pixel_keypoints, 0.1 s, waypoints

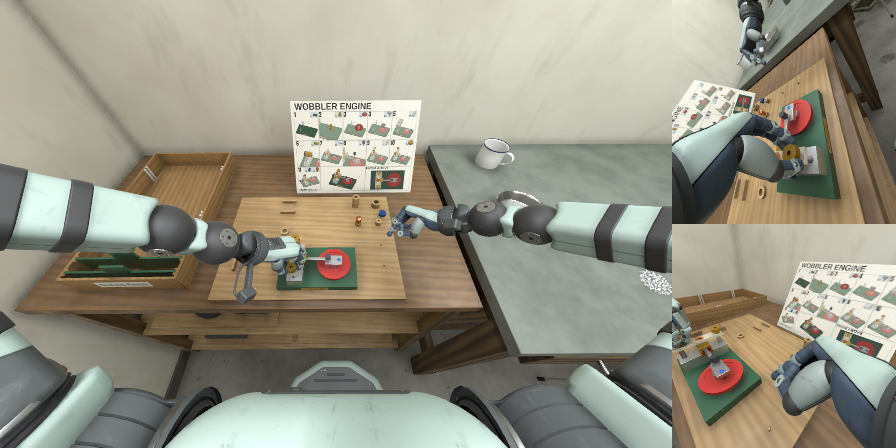R 137 24 554, -67 62 40, -35 -74 57, 0, tips 18 37 68, 14 41 105, 5 37 62, -9 34 56. L -106 103 526, 0 61 79, -82 45 -35, 19, tips 12 -24 105, 20 -54 106, 6 -57 106, -8 -34 55. Base. Head 0 53. Camera 596, 0 -61 -80

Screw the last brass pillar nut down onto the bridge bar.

R594464501555518502551508502t500500500i500499500m500500500r500500500 L444520505449562518459563490t501489497i499504498m499507498r500500497 B500500500 E498500
